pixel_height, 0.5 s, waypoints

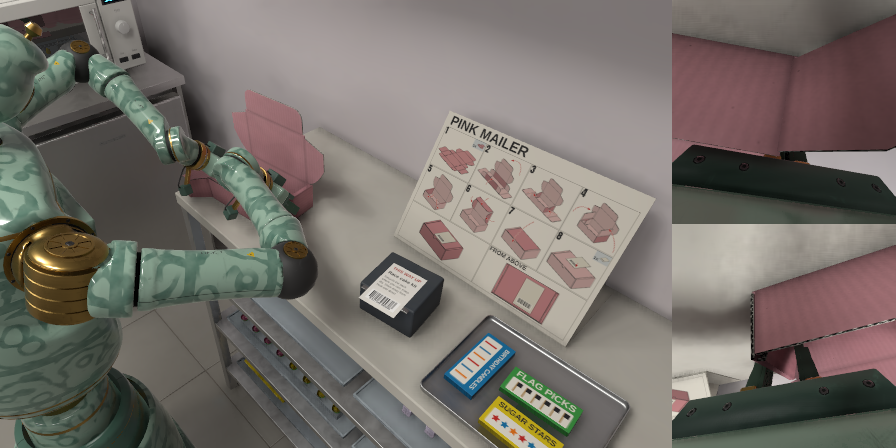R -114 733 935, 41 79 46, -72 -3 69, 27. L -261 743 1083, 51 70 50, -70 0 71, 2. Base. Camera 775, 0 65 76, 100 0 0

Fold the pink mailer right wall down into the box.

R289203044500498499482 L235174027499500501498 B500500500
